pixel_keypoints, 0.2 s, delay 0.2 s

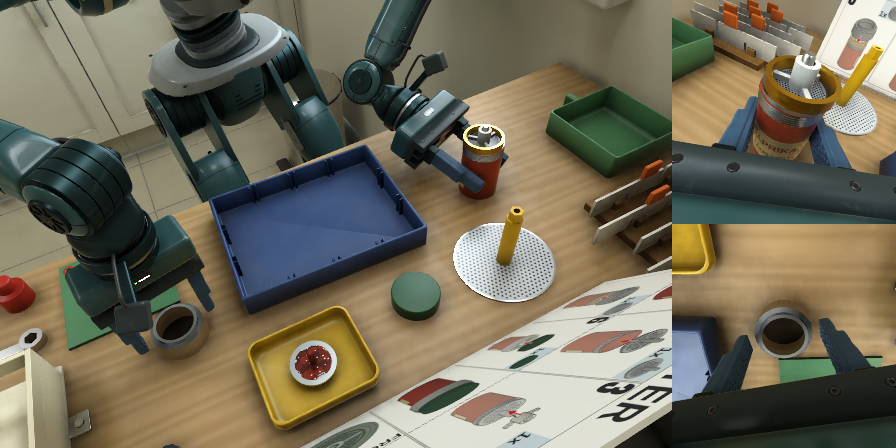R -183 108 542, 10 66 75, -79 51 -34, 72. L 201 -73 650, 74 63 -24, -66 61 -44, 50. Camera 496, -10 -66 -75

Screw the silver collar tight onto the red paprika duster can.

R298562527376619522305689524 L579342500636436504659401496
